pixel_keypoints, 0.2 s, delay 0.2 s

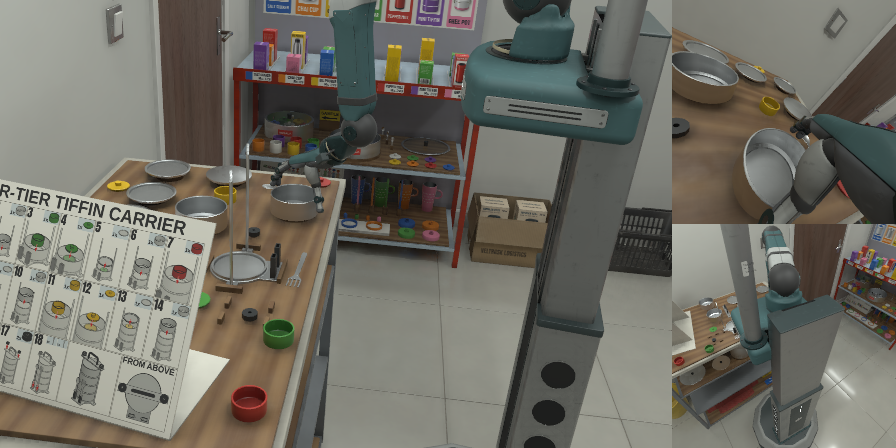R -91 -59 1606, -23 89 38, -71 -43 56, 96, tips 15 -29 113, 21 122 114, 4 122 115. Base. Camera 1620, 6 -89 -45

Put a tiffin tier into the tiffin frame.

R471393503477482503443451503t500500500i500500499m500500500
